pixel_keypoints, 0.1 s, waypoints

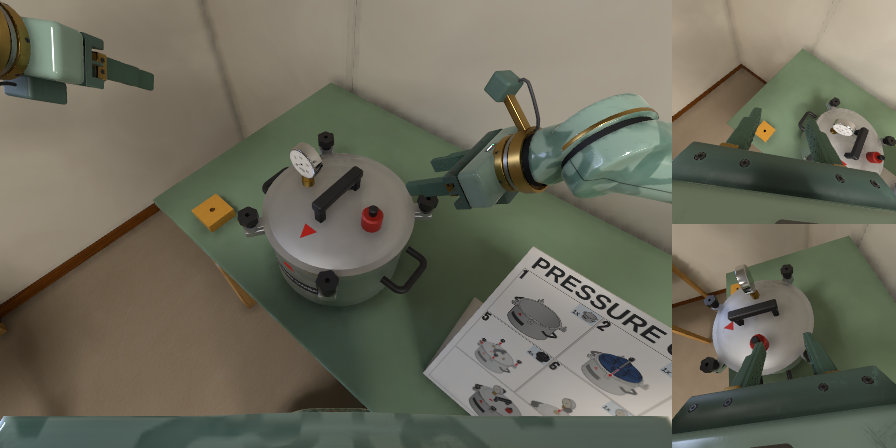R 135 -70 458, -51 -2 86, 69 -60 40, 53. L -274 -186 394, 18 -21 96, 97 20 -14, 62. Base. Head 0 56. Camera 619, 0 -56 -83

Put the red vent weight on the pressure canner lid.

R706370442601409469637374464 L170229501312286501256273501 B500500500 E499504
